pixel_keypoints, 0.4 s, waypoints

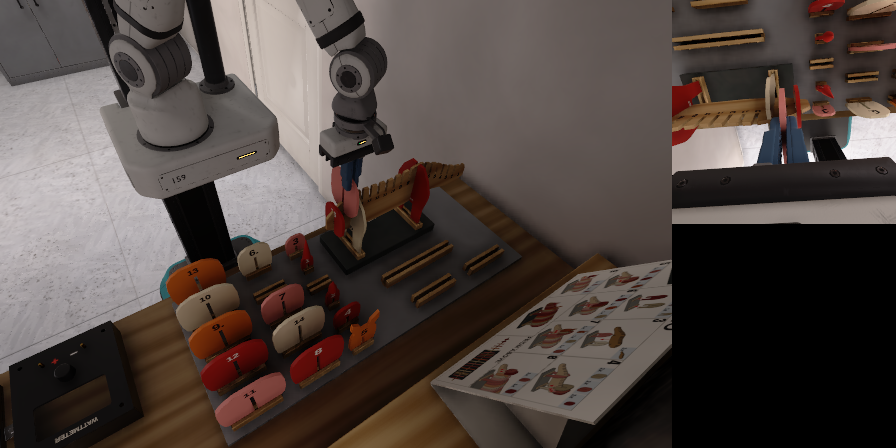R 27 -80 720, -3 67 74, -84 38 -38, 5. Base. Camera 1495, 3 -67 -74

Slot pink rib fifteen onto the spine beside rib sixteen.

R516381540516453534508459537 B500500500
